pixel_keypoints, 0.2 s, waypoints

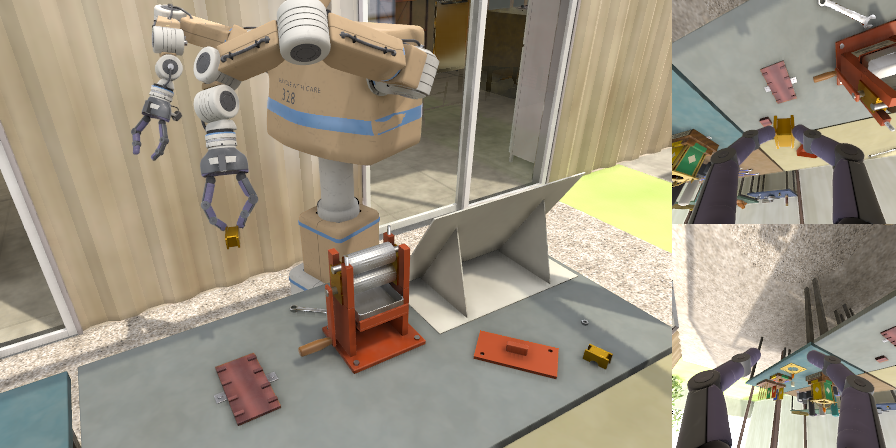R -519 -196 1331, -28 96 5, 86 27 -43, 54, tips 0 -35 146, 0 35 146. L -209 -3 978, 11 99 7, 99 -12 11, 19, tips 0 18 145, 0 -17 146. Base. Camera 788, -5 -87 -49

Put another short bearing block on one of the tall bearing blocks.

R322328500300388502321397499t500500500i500501500 L387407500401495499389497501t500470483i500544471 B498500505
